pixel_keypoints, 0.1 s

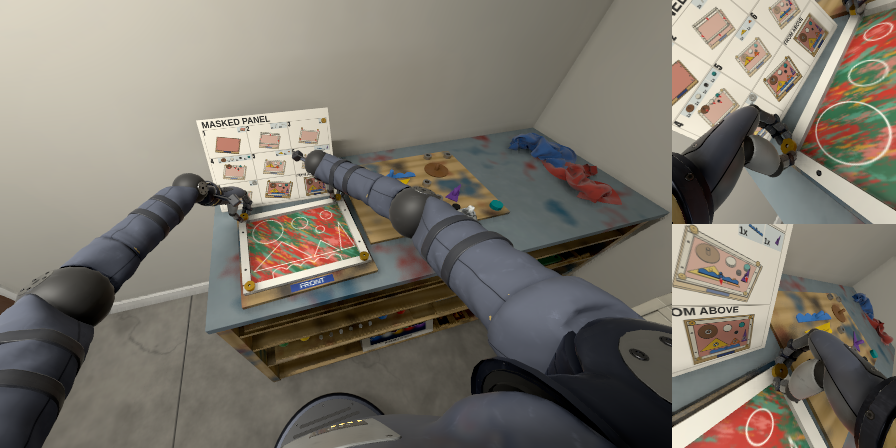R 5 -100 855, -1 66 75, 62 -59 52, 19, tips 14 30 124, 24 62 125, 7 64 125, -10 41 57, -21 40 52. L -302 -28 793, 0 66 75, -31 72 -62, 18, tips 18 -31 124, 23 -65 125, 6 -62 125, -10 -41 57, -21 -41 52. Base. Head -17 49. Camera 1499, 0 -66 -75

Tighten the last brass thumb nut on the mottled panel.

R501414500498459506503454494t504510497i499494498m500495499r500500500l500500500 L395443500405489506410482493t497486496i499510497m500507498r500499499l500499499 B500500500 E499500
